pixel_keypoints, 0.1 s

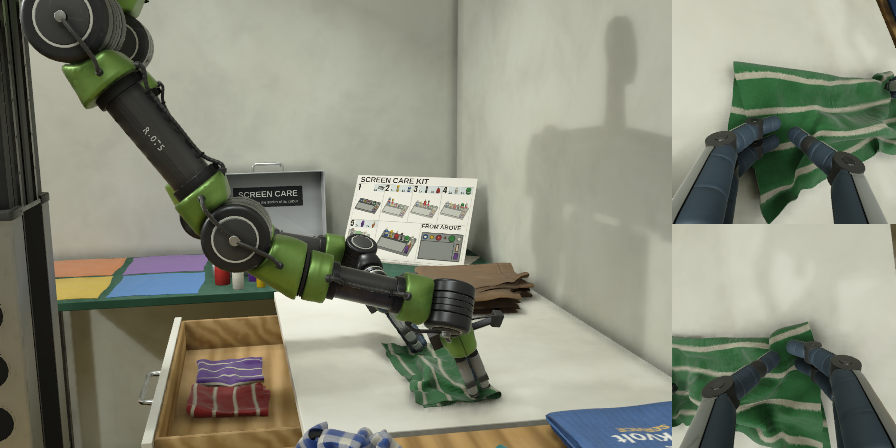R 245 277 1295, 36 81 47, 17 44 -88, 11, tips 0 -13 145, 12 11 147, -12 19 149. L 166 247 1503, 56 82 -13, -12 -8 -99, 8, tips 0 13 146, 12 -12 146, -12 -12 146. Base. Camera 1326, -2 -99 -17

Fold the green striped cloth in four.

R617663502633729500638743504i500500500m500494499 L546611502578685497578682506t500500500i500501499m500474506 B500500500
